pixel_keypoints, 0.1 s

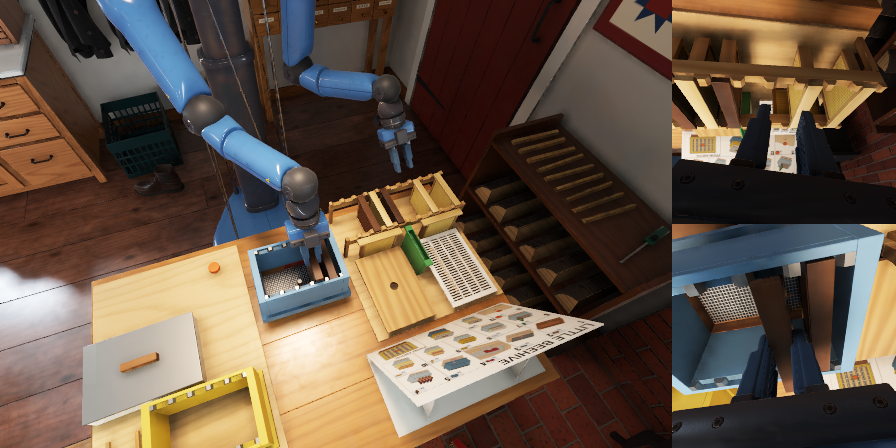R -61 85 863, 6 75 66, 94 -26 21, 19. L 202 -175 1021, 29 85 44, 93 -36 8, 28. Base. Camera 921, 4 -55 -83

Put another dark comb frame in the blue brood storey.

R469499512472553513479550509 L557354500
